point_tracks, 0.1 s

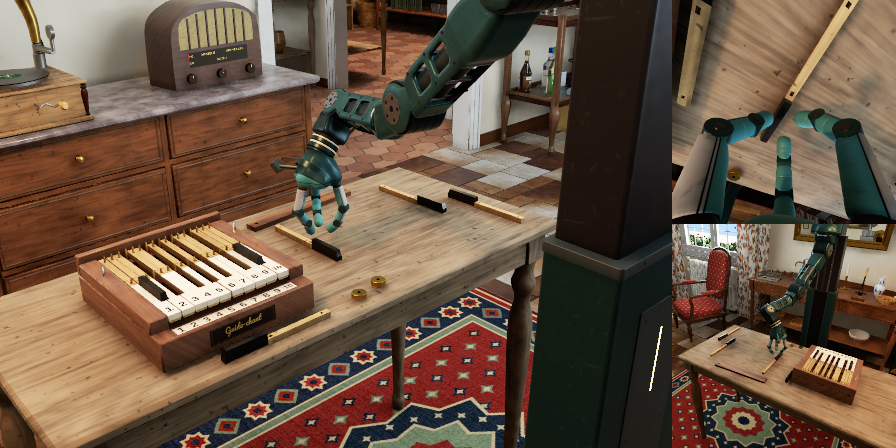R -33 1 1543, 3 92 40, 77 -27 58, 29, tips 0 -23 153, 20 11 152, -20 11 152. Base. Camera 680, -3 -92 -40
0: (316.9, 168.5, 1.495)
1: (309.8, 226.6, 1.529)
2: (328.3, 220.1, 1.557)
3: (0.000, -0.023, 0.153)
4: (0.020, 0.011, 0.152)
5: (-0.020, 0.011, 0.152)
base: (0.000, 0.000, 0.000)

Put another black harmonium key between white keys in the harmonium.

0: (317.2, 172.3, 1.499)
1: (310.1, 230.2, 1.532)
2: (328.6, 223.6, 1.561)
3: (0.000, -0.023, 0.152)
